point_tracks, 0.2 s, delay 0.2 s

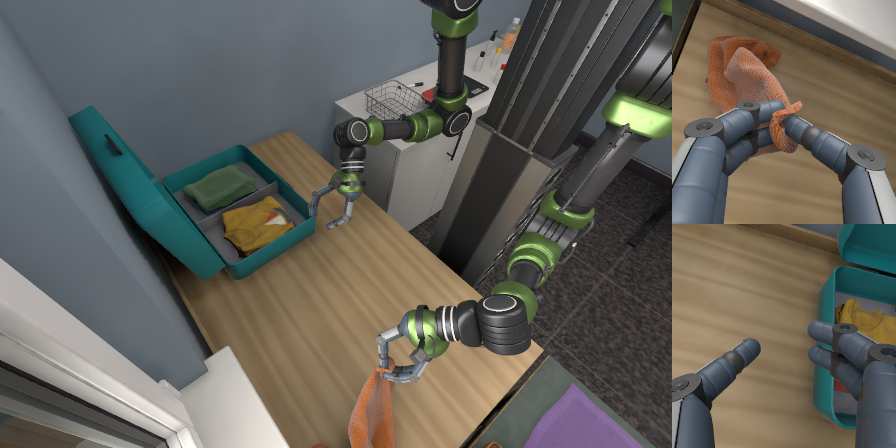R -36 -16 948, -58 77 26, -76 -63 17, 39, tips 0 -29 145, 12 28 146, -12 28 146. L 100 277 673, -53 73 43, -72 -66 22, 0, tips 0 7 141, 12 -8 144, -12 -9 144. Base. Camera 942, 3 -64 -77
0: (347.7, 181.5, 0.917)
1: (330.0, 223.8, 0.942)
2: (313.6, 210.2, 0.953)
3: (0.000, -0.029, 0.145)
4: (0.012, 0.028, 0.146)
5: (-0.012, 0.028, 0.146)
10: (426.6, 329.0, 0.621)
11: (382.6, 362.2, 0.675)
12: (390.4, 369.9, 0.671)
13: (0.000, 0.007, 0.141)
14: (0.012, -0.008, 0.144)
15: (-0.012, -0.009, 0.144)
base: (0.000, 0.000, 0.000)

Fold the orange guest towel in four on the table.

0: (348.6, 171.3, 0.889)
1: (330.4, 215.2, 0.915)
2: (313.3, 201.2, 0.925)
5: (-0.012, 0.028, 0.147)
10: (431.7, 320.2, 0.593)
11: (385.4, 355.5, 0.647)
12: (393.5, 363.5, 0.643)
13: (0.000, -0.015, 0.127)
14: (0.012, 0.011, 0.134)
15: (-0.012, 0.010, 0.135)
